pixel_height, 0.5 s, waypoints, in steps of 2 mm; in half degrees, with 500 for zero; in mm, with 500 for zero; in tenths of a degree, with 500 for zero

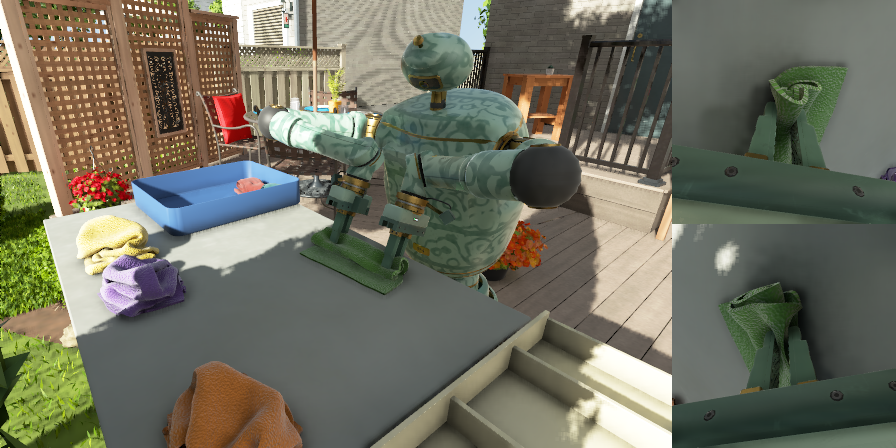R 7 404 863, -31 92 -25, 66 40 64, 11. L 122 405 741, -30 92 -26, -68 -40 -62, 15. Base. Camera 1232, 0 39 92, 100 -1 0

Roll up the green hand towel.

R337237414510501490496 L390262413511500490494 B500500500
